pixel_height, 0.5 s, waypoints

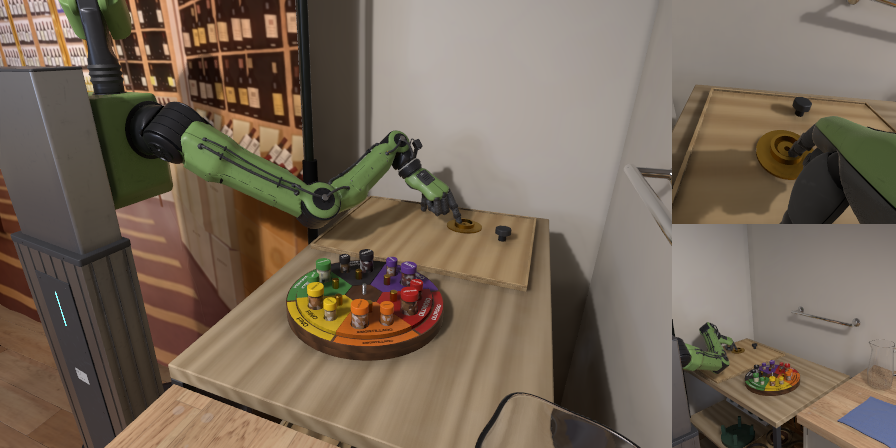R 274 417 1060, 28 94 20, 60 -1 -80, 73, tips 15 -13 123, 16 107 123, 7 43 74, -10 40 66. Base. Camera 444, -1 38 92, 100 2 0

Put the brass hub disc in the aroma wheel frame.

R434201060500502501498t500500500i499498501m500500500r500500500 B500500500
